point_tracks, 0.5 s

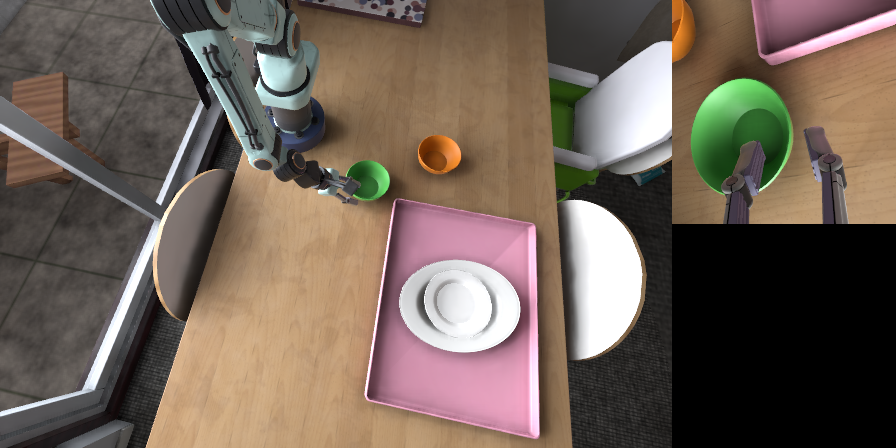R 39 -73 684, 61 16 77, -13 99 -9, 30. Camera 1466, 0 -32 -95
0: (317.9, 177.3, 0.591)
1: (353.3, 181.0, 0.687)
2: (350.5, 202.2, 0.682)

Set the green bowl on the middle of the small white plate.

0: (321.8, 180.5, 0.605)
1: (356.0, 183.7, 0.701)
2: (353.3, 204.5, 0.696)
